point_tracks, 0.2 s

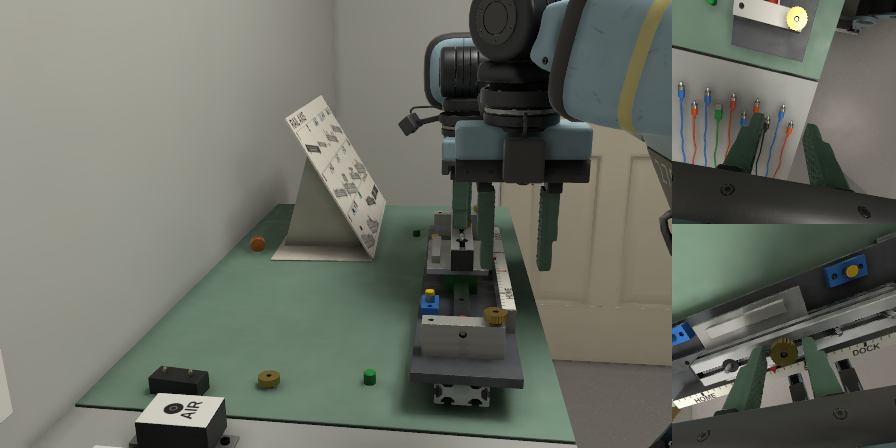R 186 -12 963, 3 96 28, 29 -28 91, 36. L 164 28 599, 3 96 28, 98 2 -18, 40. Base. Camera 1268, -3 -96 -28
0: (462.9, 134.0, 0.929)
1: (458.5, 220.3, 0.937)
2: (463.0, 210.0, 0.989)
10: (520.1, 123.0, 0.564)
11: (547.9, 254.8, 0.593)
12: (480.7, 253.1, 0.604)
base: (0.000, 0.000, 0.000)

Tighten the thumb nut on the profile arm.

0: (462.8, 134.0, 0.929)
1: (458.4, 220.3, 0.938)
2: (462.9, 210.0, 0.989)
10: (519.8, 123.1, 0.564)
11: (547.5, 254.9, 0.593)
12: (480.4, 253.2, 0.604)
